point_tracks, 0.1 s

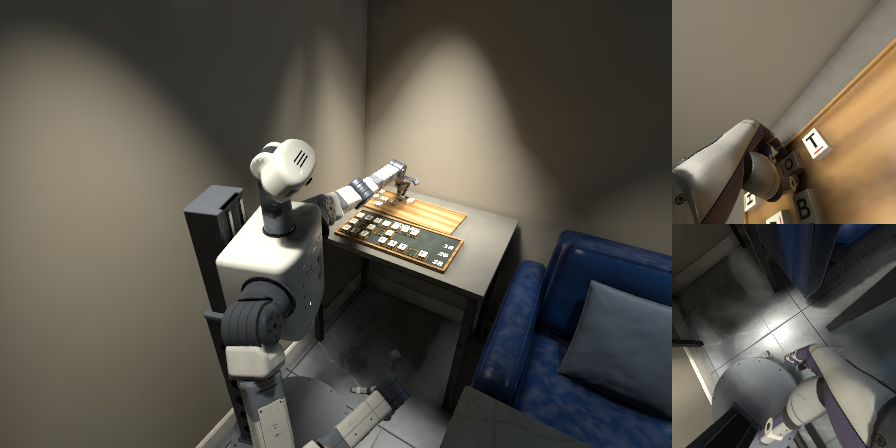R 96 523 1118, -64 30 71, 73 53 43, 96, tips 15 -12 123, 21 106 124, 4 106 125, -13 107 122, -28 104 102. L 321 -141 1827, -13 74 66, -63 45 -63, 17, tips 15 -24 125, 15 -70 125, 6 -43 74, -10 -40 66, -21 -39 59. Base. Camera 1672, -2 -84 -54
0: (396.7, 397.2, 1.032)
1: (353.1, 389.2, 1.092)
2: (379.6, 401.7, 1.143)
3: (0.015, -0.012, 0.123)
4: (0.021, 0.106, 0.124)
5: (0.004, 0.106, 0.125)
6: (-0.013, 0.107, 0.122)
7: (-0.028, 0.104, 0.102)
10: (405.9, 174.5, 1.748)
11: (397.8, 196.2, 1.815)
12: (401.7, 193.1, 1.839)
13: (0.015, -0.024, 0.125)
14: (0.015, -0.070, 0.125)
15: (0.006, -0.043, 0.074)
16: (-0.010, -0.040, 0.066)
17: (-0.021, -0.039, 0.059)
base: (0.000, 0.000, 0.000)

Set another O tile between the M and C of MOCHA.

0: (396.7, 397.3, 1.032)
1: (353.2, 389.3, 1.092)
2: (379.7, 401.8, 1.143)
10: (405.8, 175.3, 1.751)
11: (398.1, 196.6, 1.820)
12: (401.2, 194.1, 1.840)
13: (0.015, -0.030, 0.125)
14: (0.015, -0.064, 0.125)
15: (0.006, -0.044, 0.074)
16: (-0.010, -0.040, 0.065)
